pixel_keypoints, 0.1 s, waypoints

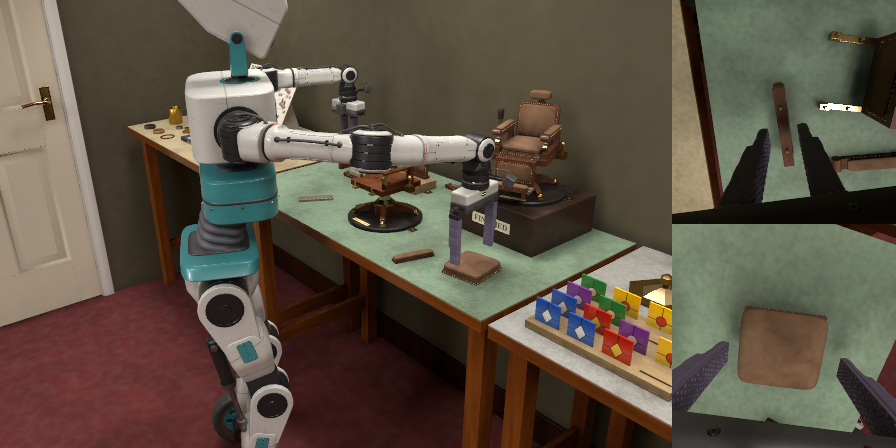R 332 63 1561, 4 92 40, -72 30 -63, 128. L 50 -289 2347, 4 92 40, 67 27 -69, 33. Base. Camera 753, -4 -92 -40

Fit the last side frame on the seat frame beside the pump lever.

R636469500651522500616552500 L512347506518396506508392506 B500500500
